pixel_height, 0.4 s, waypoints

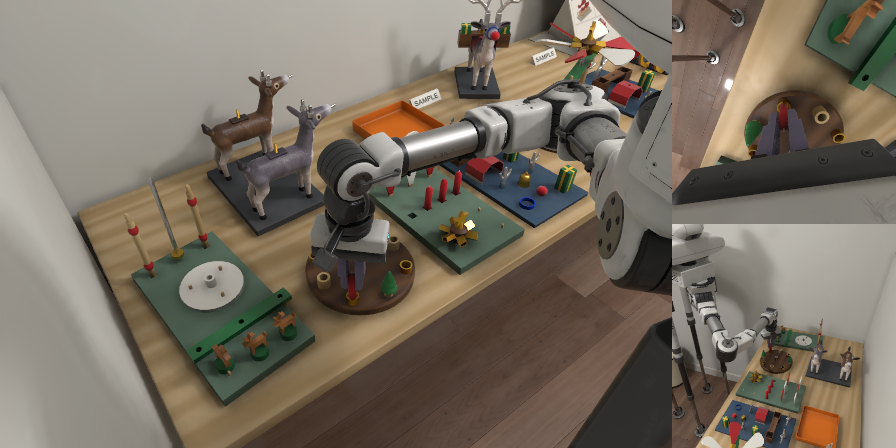R 1 608 528, 1 100 2, -98 1 19, 12. Base. Camera 679, -3 67 74, 100 4 0

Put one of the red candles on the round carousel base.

R351279069500500500516 B500500500
